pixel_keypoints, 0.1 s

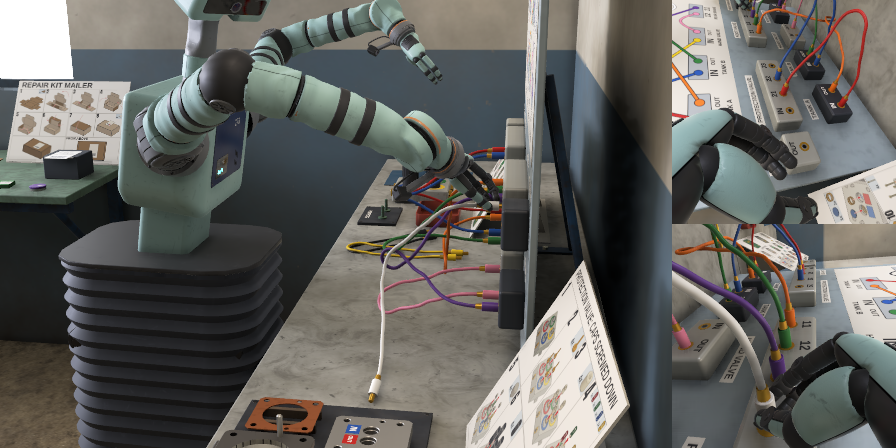R 250 -38 1486, 67 71 22, 21 -47 85, 6, tips 16 28 104, 18 48 106, 2 45 105. L 230 -347 2161, 62 72 31, -16 -27 95, 27, tips 13 -19 105, 18 -59 105, 3 -59 106. Base. Camera 659, -2 -96 -28

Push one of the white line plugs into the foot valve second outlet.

R609389498655472499656465495t503535480i499474485m502487493 L566222499594280498599283501t500500500i500500500m500500500 B500500500
